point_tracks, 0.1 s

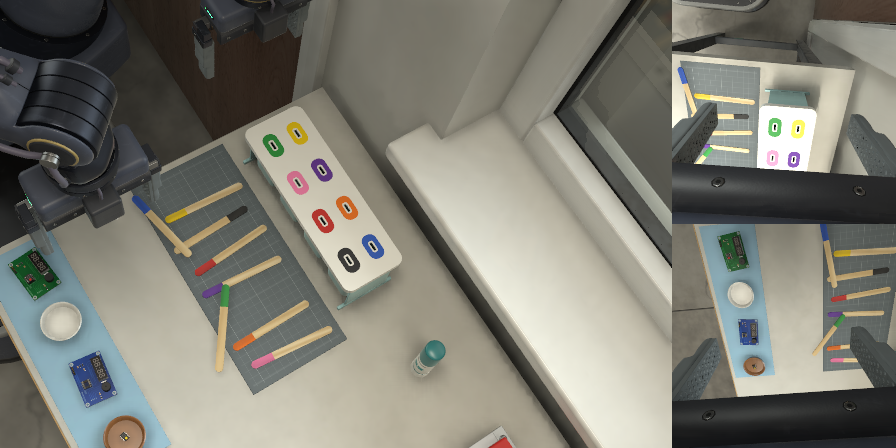R -247 -9 979, -12 37 92, 84 -46 29, 110. L -100 -211 1115, -12 37 92, 84 -46 29, 110. Camera 1171, 12 -37 -92
0: (82.2, 165.3, 0.868)
1: (38.9, 243.5, 0.960)
2: (153.0, 186.0, 0.998)
10: (254.6, -16.5, 1.004)
11: (297.2, 22.5, 1.134)
12: (202.2, 67.3, 1.096)

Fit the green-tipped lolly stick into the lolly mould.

0: (82.7, 165.2, 0.868)
1: (57.5, 234.3, 0.966)
2: (136.4, 194.5, 0.992)
10: (254.9, -16.6, 1.004)
11: (297.5, 22.4, 1.134)
12: (202.5, 67.1, 1.096)
